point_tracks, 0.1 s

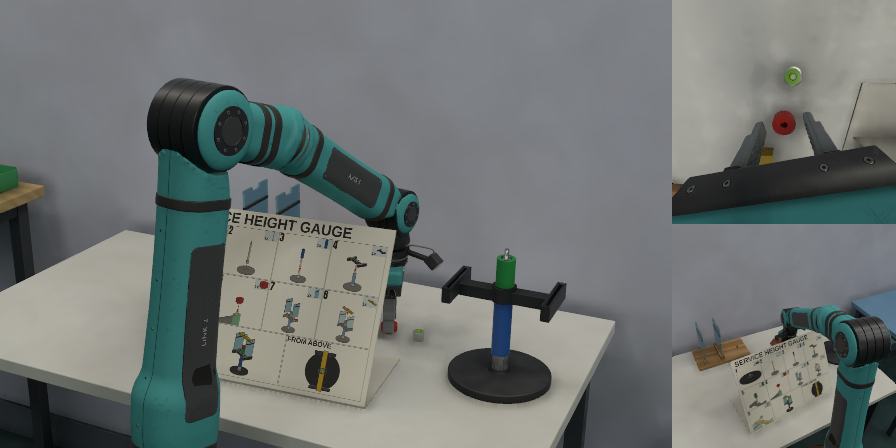R 103 184 1908, 0 94 34, -12 33 -94, 53. Camera 840, 0 -94 -34
0: (389.7, 260.7, 1.868)
1: (390.0, 310.9, 1.942)
2: (387.4, 326.9, 1.874)

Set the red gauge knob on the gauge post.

0: (389.4, 265.4, 1.871)
1: (389.6, 315.3, 1.945)
2: (387.0, 331.5, 1.877)
